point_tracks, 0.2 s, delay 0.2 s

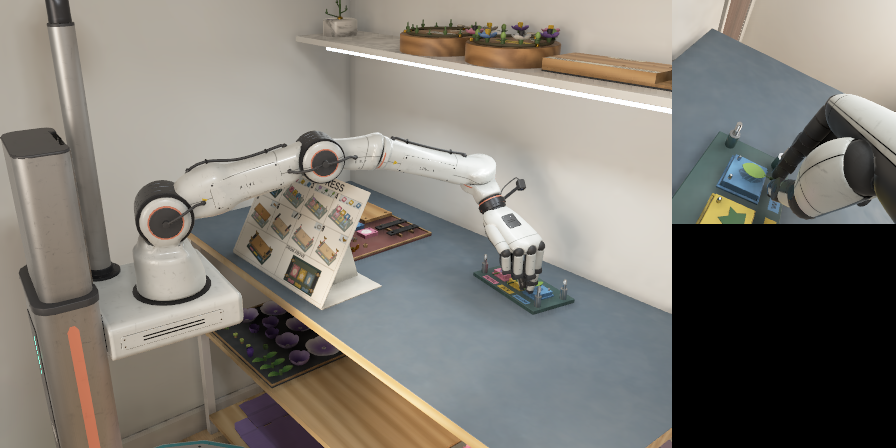R 457 145 1594, 16 93 33, 37 25 -89, 0, tips 22 56 177, 23 76 179, 9 64 89, -14 61 79, -31 59 72. Base. Camera 799, -1 -92 -38
0: (521.9, 237.2, 1.554)
1: (522.9, 281.9, 1.603)
2: (528.1, 284.7, 1.585)
3: (0.022, 0.056, 0.177)
4: (0.023, 0.076, 0.179)
5: (0.009, 0.064, 0.089)
6: (-0.014, 0.061, 0.079)
7: (-0.031, 0.059, 0.072)
base: (0.000, 0.000, 0.000)

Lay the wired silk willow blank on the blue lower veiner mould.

0: (522.3, 241.5, 1.560)
1: (522.6, 286.1, 1.608)
2: (527.9, 288.9, 1.590)
3: (0.023, 0.066, 0.174)
4: (0.025, 0.065, 0.175)
6: (-0.015, 0.061, 0.079)
